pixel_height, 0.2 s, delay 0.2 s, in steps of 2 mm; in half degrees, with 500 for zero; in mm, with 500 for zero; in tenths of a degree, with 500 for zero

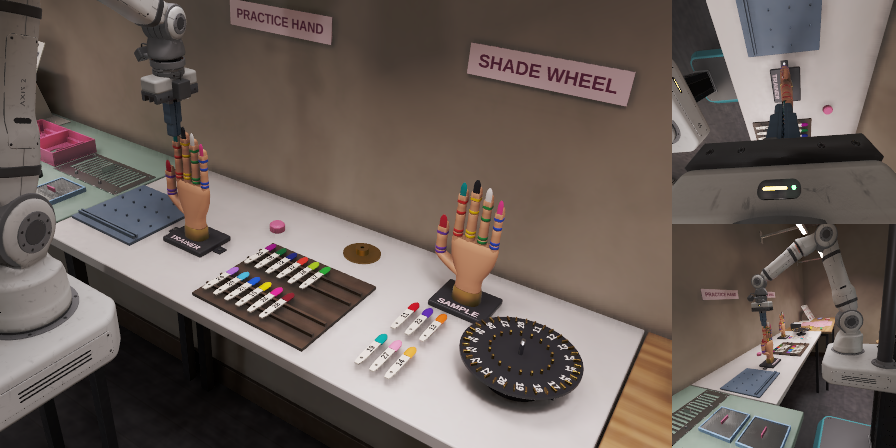R -325 494 1277, 0 100 0, 58 -1 82, 1. Base. Camera 1558, 2 49 87, 100 -4 0

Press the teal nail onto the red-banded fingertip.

R173129531500500500513 B500500500
